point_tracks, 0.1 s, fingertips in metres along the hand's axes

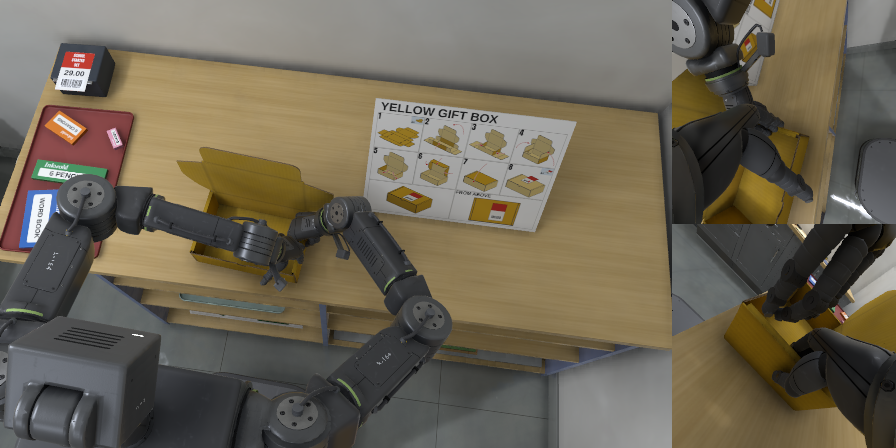R -72 44 1333, -1 35 94, -100 -7 1, 3, tips 15 35 102, 18 51 105, 3 50 105, -10 49 101, -23 47 92. L -115 98 1226, -26 55 79, -71 45 -55, 81, tips 12 11 103, 18 -88 105, 3 -90 105, -11 -90 102, -24 -88 86. Base. Camera 1303, 0 -35 -93
0: (302.0, 223.6, 1.221)
1: (308.8, 242.1, 1.333)
2: (299.1, 241.4, 1.334)
3 thumb: (0.015, 0.035, 0.102)
4 index: (0.018, 0.051, 0.105)
5 middle: (0.003, 0.050, 0.105)
6 ring: (-0.010, 0.049, 0.101)
7 little: (-0.023, 0.047, 0.092)
10: (292.9, 239.2, 1.131)
11: (263.1, 280.7, 1.198)
12: (298.8, 257.5, 1.253)
13 thumb: (0.012, 0.011, 0.103)
14 index: (0.018, -0.088, 0.105)
15 middle: (0.003, -0.090, 0.105)
16 ring: (-0.011, -0.090, 0.102)
17 little: (-0.024, -0.088, 0.086)
base: (0.000, 0.000, 0.000)

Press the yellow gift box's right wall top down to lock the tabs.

0: (302.0, 223.7, 1.223)
1: (308.5, 242.2, 1.335)
2: (300.0, 241.6, 1.335)
3 thumb: (0.015, 0.065, 0.082)
4 index: (0.016, 0.027, 0.094)
5 middle: (0.004, 0.040, 0.100)
6 ring: (-0.010, 0.046, 0.100)
7 little: (-0.022, 0.045, 0.091)
10: (294.2, 240.9, 1.133)
11: (264.7, 282.3, 1.201)
12: (299.9, 258.4, 1.256)
13 thumb: (0.012, 0.010, 0.103)
14 index: (0.018, -0.089, 0.104)
16 ring: (-0.010, -0.090, 0.102)
17 little: (-0.024, -0.087, 0.087)
